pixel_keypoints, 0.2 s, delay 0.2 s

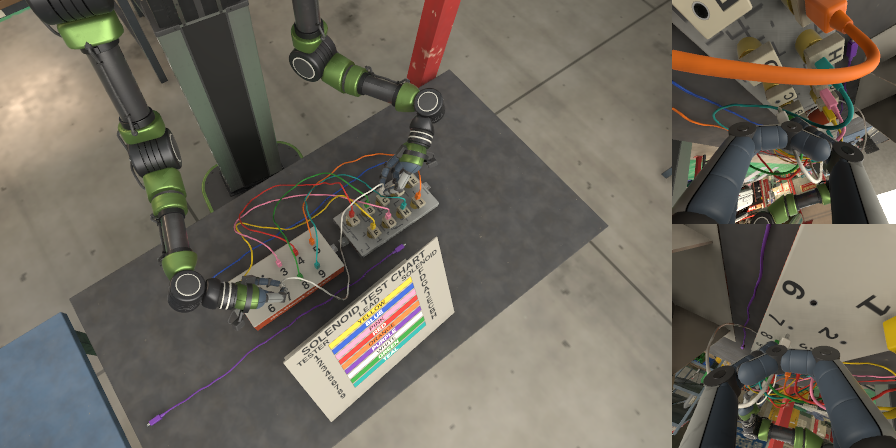R -144 161 1080, 52 0 86, -83 -25 50, 0, tips 0 -14 146, 12 -21 98, -12 7 142. L 138 -101 1179, -49 64 60, 15 73 -66, 0, tips 0 14 146, 12 22 98, -12 -6 143. Base. Camera 1979, 1 -38 -93

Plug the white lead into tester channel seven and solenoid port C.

R409605511444598509439594509t500513495i500500500m500484491 L574399508550452506548442510t500489496i500500499m500517490
